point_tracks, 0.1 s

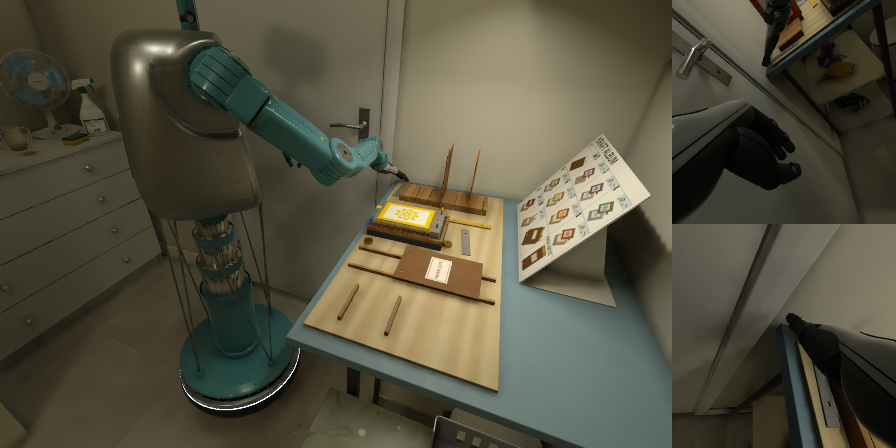R 177 -126 1245, -7 80 60, 83 -29 48, 29, tips 56 104 74, 27 144 97, 4 153 102. L -159 -235 1304, 1 85 52, -100 1 0, 15, tips 15 -32 124, 21 -62 125, 4 -62 126. Base. Camera 540, -1 -85 -52
0: (387.8, 159.7, 1.173)
1: (377.5, 190.8, 1.233)
2: (387.7, 187.5, 1.256)
3: (0.056, 0.104, 0.074)
4: (0.027, 0.144, 0.097)
5: (0.004, 0.153, 0.102)
10: (291.9, 131.9, 1.241)
11: (289.7, 162.7, 1.304)
12: (298.6, 162.6, 1.304)
13: (0.015, -0.032, 0.124)
14: (0.021, -0.062, 0.125)
15: (0.004, -0.062, 0.126)
base: (0.000, 0.000, 0.000)

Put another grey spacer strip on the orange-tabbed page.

0: (386.7, 160.7, 1.164)
1: (376.4, 191.9, 1.225)
2: (386.6, 188.6, 1.248)
3: (0.056, 0.104, 0.075)
4: (0.027, 0.143, 0.098)
10: (291.8, 131.9, 1.241)
11: (289.6, 162.7, 1.304)
12: (298.5, 162.6, 1.304)
14: (0.020, -0.062, 0.125)
15: (0.004, -0.062, 0.125)
